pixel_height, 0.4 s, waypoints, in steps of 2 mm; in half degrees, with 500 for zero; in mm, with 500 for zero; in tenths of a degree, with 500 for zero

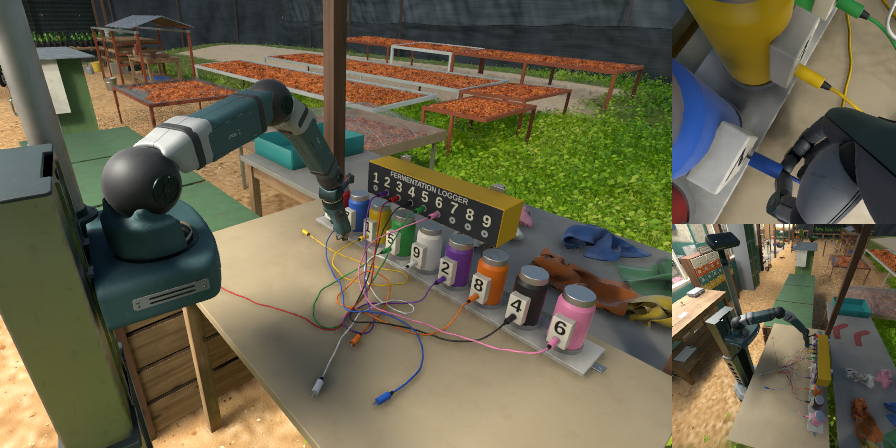R 5 640 1196, -20 71 67, 43 68 -59, 0, tips 16 38 104, 19 55 107, 6 43 70. Base. Camera 1540, 0 46 89, 100 0 0

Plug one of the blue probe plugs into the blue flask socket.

R340228451501500500501t502501500i500497499m500500495
